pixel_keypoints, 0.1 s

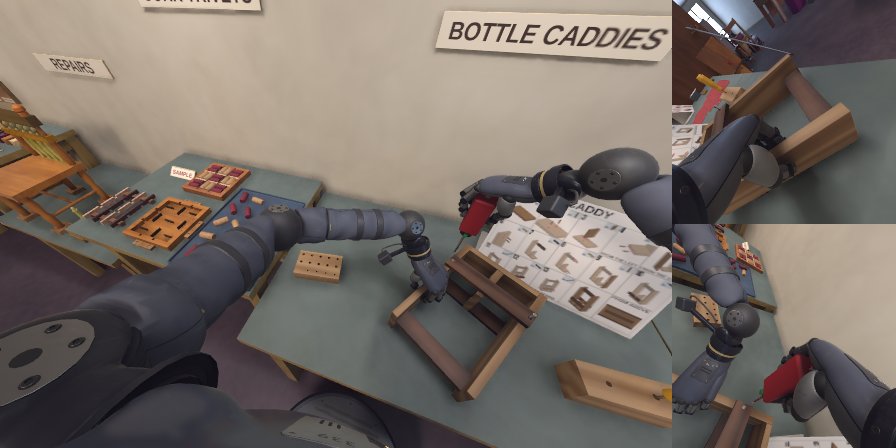R 322 -15 521, -3 61 79, -56 -66 49, 33, tips -4 24 121, 22 68 125, 5 75 126, -13 69 122, -27 68 109. L 240 198 634, 4 66 75, -61 -58 54, 13, tips 16 -31 124, 21 -59 126, 4 -60 126, -13 -60 121, -27 -60 109. Base. Head 20 47. Camera 673, 0 -68 -73

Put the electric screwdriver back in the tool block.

R670429497643496505630481490t508532491i499482494m500487497r501496499l500500500 L595571501580599495586606506t504482494i499509497m501505498r500501500l500502500
